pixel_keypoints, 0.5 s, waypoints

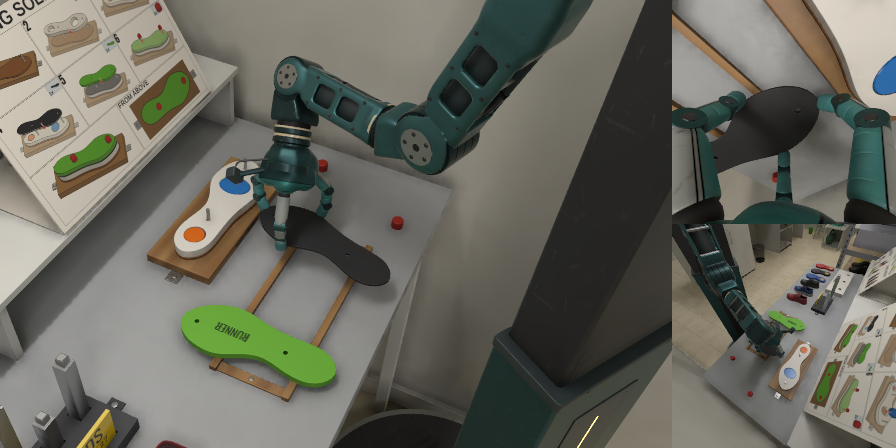R -83 -10 1234, -8 71 70, 14 -69 71, 97, tips 0 -58 153, 44 25 152, -53 31 153. Base. Camera 934, 8 -70 -71

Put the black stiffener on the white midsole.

R445369498423476507462431490t500512499i488491498m514489499 B500500500
